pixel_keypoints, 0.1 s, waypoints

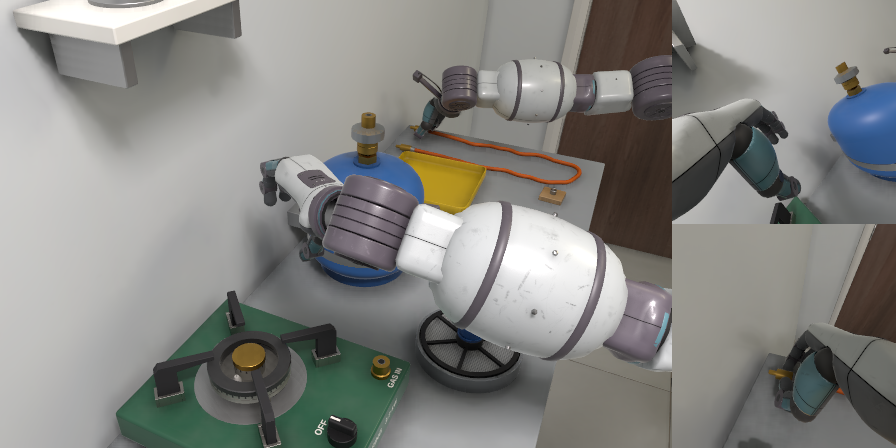R 229 -245 1627, -41 62 66, 45 -50 74, 0, tips 24 43 132, 27 74 134, 8 54 88. L -61 -3 856, -29 46 84, 44 84 -31, 75, tips 22 -10 153, 34 -106 155, 9 -105 155. Base. Camera 700, 1 -83 -55

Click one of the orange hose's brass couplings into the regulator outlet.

R608306496t503521488i503480488m500500495 L477430500471541499442453501t501500500i500500500m500500500 B500500500
